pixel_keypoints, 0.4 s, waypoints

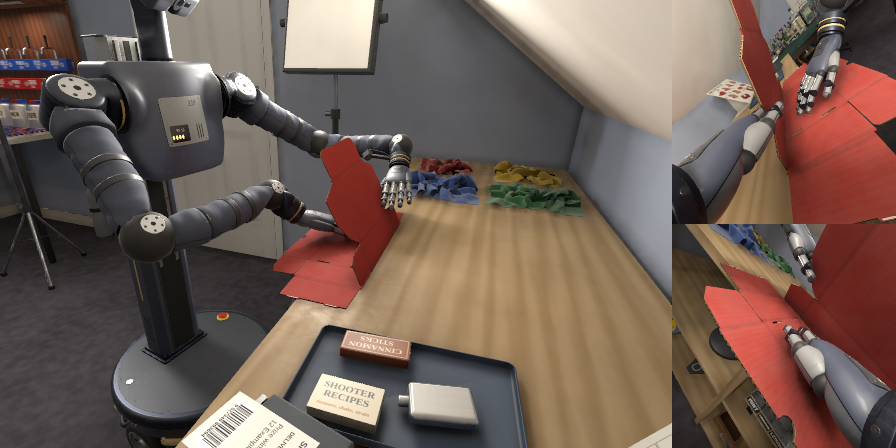R -16 70 1012, 22 89 39, 97 -25 2, 32, tips 56 104 74, 27 144 95, 4 156 98, -18 146 96, -40 123 85. L 160 -36 1080, 0 100 9, 25 -9 96, 30, tips 55 -104 74, 25 -145 95, 5 -154 102, -17 -145 97, -39 -119 90. Base. Camera 1177, 0 -92 -39

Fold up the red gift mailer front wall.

R485486505485548504497544505t500500500i501493509m501482518r500490511l500500499 L537422499531479518532485527t500499500i504500500m500500500r500500500l499496495 B500500500
